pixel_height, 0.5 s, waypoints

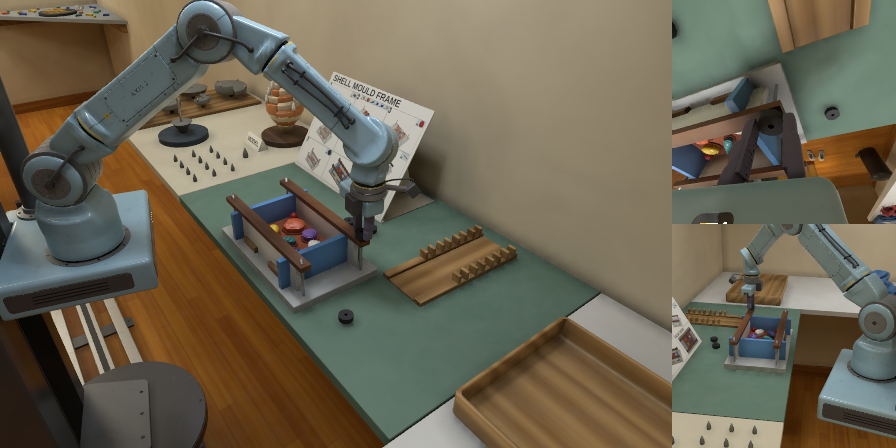R 62 533 787, 0 100 1, 49 1 -87, 28. Base. Camera 657, 0 55 84, 100 0 0

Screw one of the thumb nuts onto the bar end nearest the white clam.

R359234121500593501515 B500500500
